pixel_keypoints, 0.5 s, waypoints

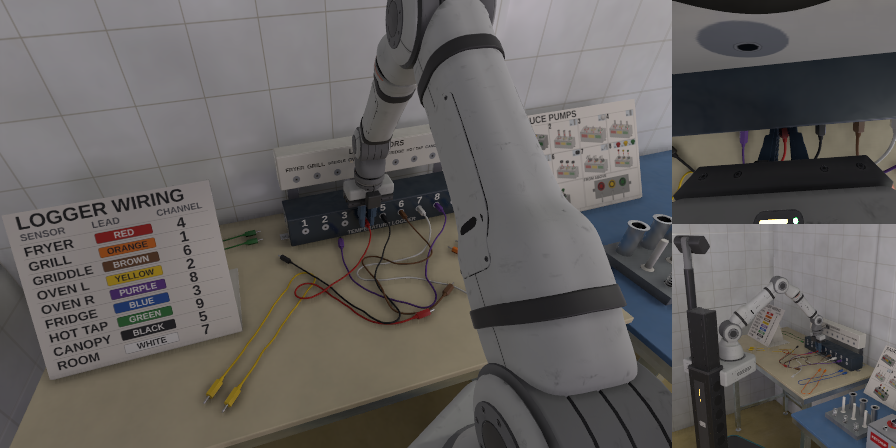R 78 -9 891, 1 73 68, 96 -19 18, 13. Base. Camera 568, -5 -81 -58

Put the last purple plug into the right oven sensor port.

R532435494520495493538490496 B500500500
